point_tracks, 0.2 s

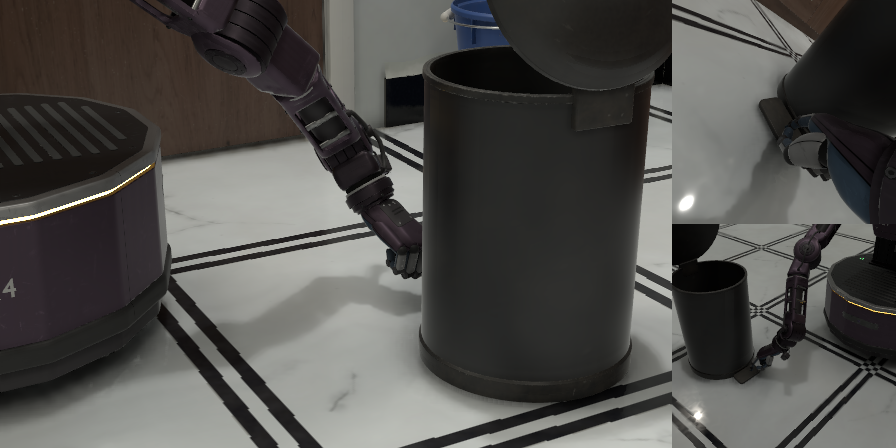R 96 79 1482, 1 92 38, 79 22 -57, 0, tips 28 66 79, 22 95 101, 5 34 54, -8 32 50, -18 31 46. Camera 622, -2 -94 -35
0: (408.9, 197.9, 1.436)
1: (401.4, 280.6, 1.487)
2: (414.0, 284.4, 1.476)
3: (0.028, 0.066, 0.079)
4: (0.022, 0.095, 0.101)
5: (0.005, 0.034, 0.054)
6: (-0.008, 0.032, 0.050)
7: (-0.018, 0.031, 0.046)

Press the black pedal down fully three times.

0: (409.9, 206.4, 1.434)
1: (399.3, 287.9, 1.487)
2: (411.9, 292.3, 1.476)
3: (0.028, 0.065, 0.079)
4: (0.024, 0.092, 0.102)
